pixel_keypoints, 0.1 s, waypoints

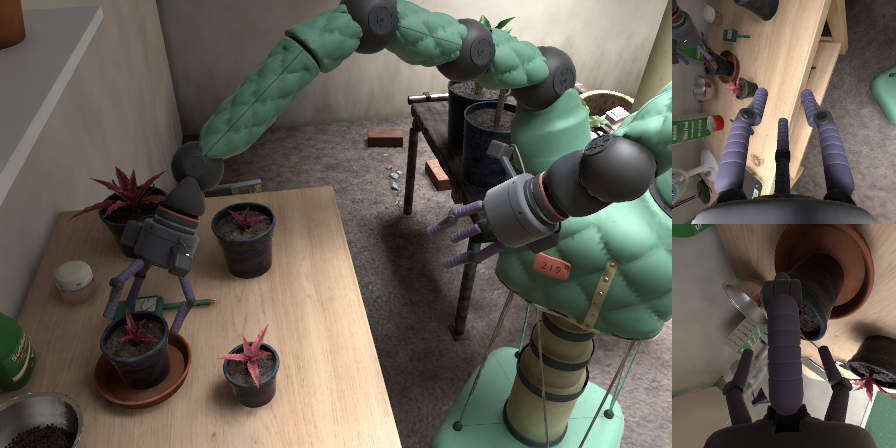R -297 141 832, -37 93 0, 40 17 90, 102. L 160 26 789, -63 36 69, 64 -27 72, 45. Camera 741, -1 -79 -61

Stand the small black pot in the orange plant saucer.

R336472477274581476334590479 L683478499621518498601537502
